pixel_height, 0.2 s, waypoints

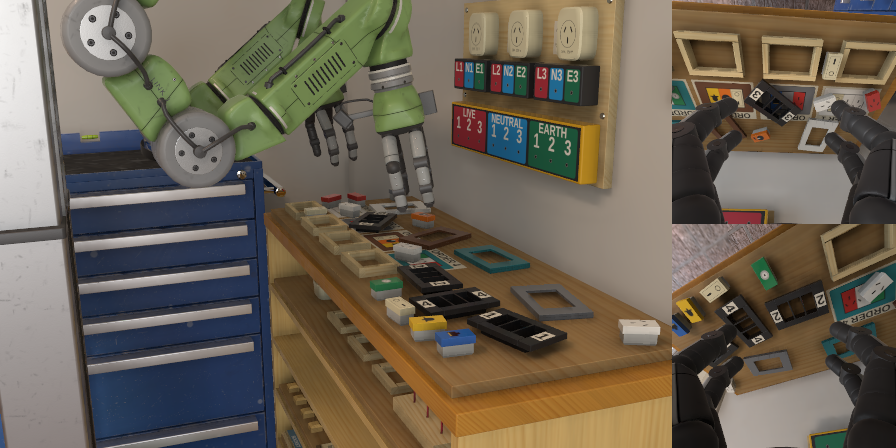R 108 224 1046, 20 98 -2, 12 0 99, 88, tips 18 -52 147, 18 52 147, -18 52 147, -18 -52 147. L -9 223 1416, 19 98 7, -33 0 95, 88, tips 18 52 147, 18 -52 147, -18 -52 147, -18 52 147. Base. Camera 391, -1 25 97, 100 2 0

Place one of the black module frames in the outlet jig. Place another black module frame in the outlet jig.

R413190167500500500501t500500500i500500500m500500500r500500500 L332150168500500500499t500500499i500500500m500500500r500500500 B519485495
